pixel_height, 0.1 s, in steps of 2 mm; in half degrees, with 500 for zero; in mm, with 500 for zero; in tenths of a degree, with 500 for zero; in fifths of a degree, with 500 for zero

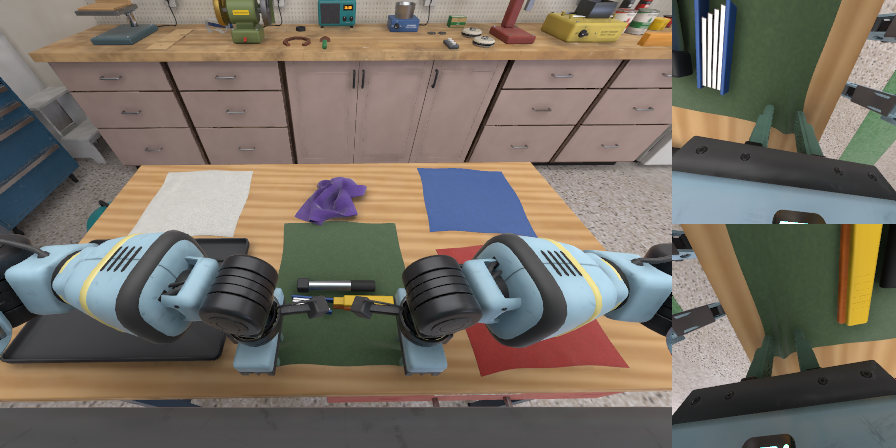R 120 485 136, 1 100 0, 0 0 100, 29. L -107 485 136, 1 100 0, -1 0 -100, 29. Base. Head 0 49. Camera 1358, 0 75 66, 100 0 0

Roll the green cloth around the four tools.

R403346436501501499497 L274346436500500500497 B500500500
